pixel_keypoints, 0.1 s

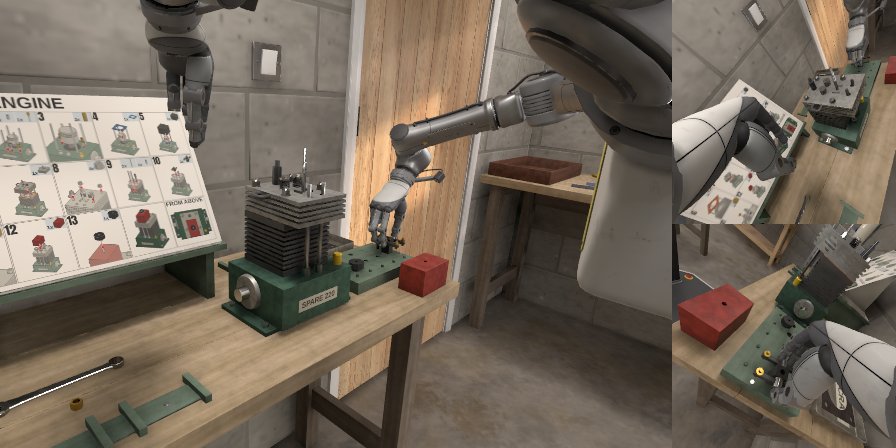R 132 37 1122, -6 96 29, -67 18 -72, 41, tips 14 22 134, 26 80 135, 7 78 135, -11 44 69. L -189 -123 601, -6 95 29, 19 30 -93, 14, tips 15 -31 134, 16 -74 136, 7 -47 80, -11 -43 71. Base. Camera 422, 6 -95 -29

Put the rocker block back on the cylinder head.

R555442495556509491545514500t502521495i499489498m500491497r500500497 L359224500360367496363363503t500500500i500500500m500500500r500500500 B500500500
